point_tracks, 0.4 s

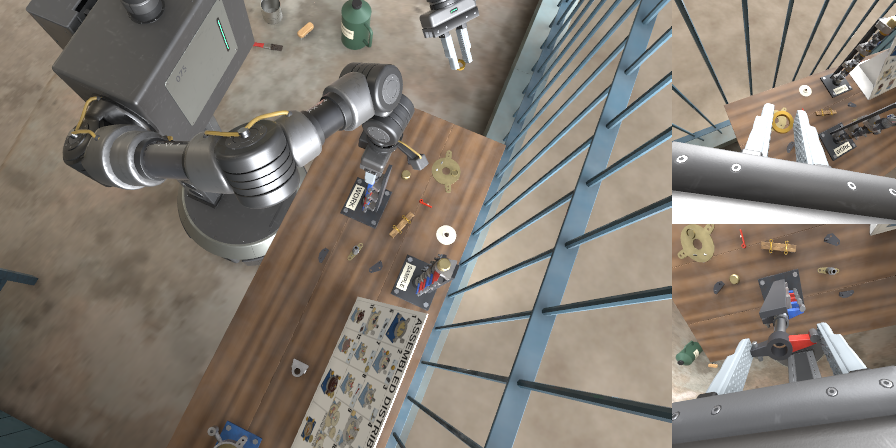R 91 -133 1005, 0 26 97, -42 88 -24, 72. L 275 -361 1009, 38 81 45, -87 48 -13, 24. Base. Camera 2016, 0 -25 -97
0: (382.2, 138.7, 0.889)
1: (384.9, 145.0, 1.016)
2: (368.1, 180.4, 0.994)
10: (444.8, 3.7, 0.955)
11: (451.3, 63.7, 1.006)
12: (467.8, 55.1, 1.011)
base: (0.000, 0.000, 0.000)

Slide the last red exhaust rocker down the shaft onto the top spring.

0: (380.5, 145.7, 0.919)
1: (382.9, 152.1, 1.045)
2: (367.6, 184.3, 1.025)
10: (444.9, 3.8, 0.955)
11: (455.6, 61.6, 1.007)
12: (463.6, 57.5, 1.010)
